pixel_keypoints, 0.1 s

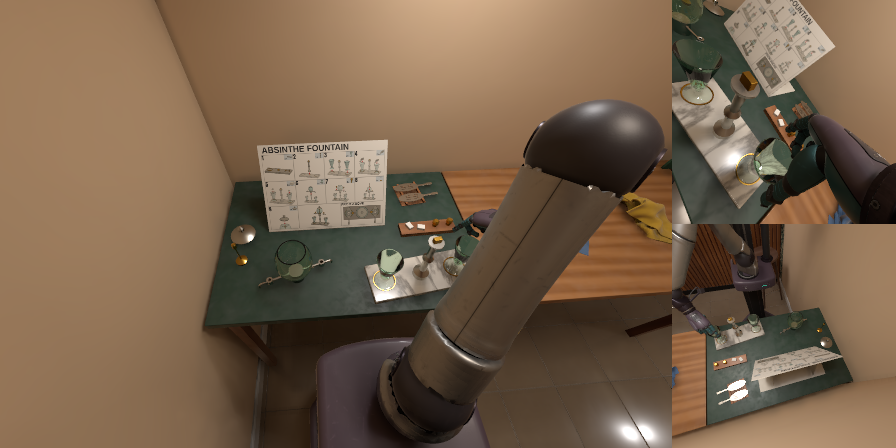R 382 49 758, 0 61 80, -57 -65 50, 73, tips 15 -10 124, 18 104 124, 5 52 98, -10 41 66, -21 40 59. Base. Camera 796, 0 -61 -79

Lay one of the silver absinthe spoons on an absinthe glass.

R654484500647540503622509497t500498500i498502499m501492477r500500500l500500500 B500500500
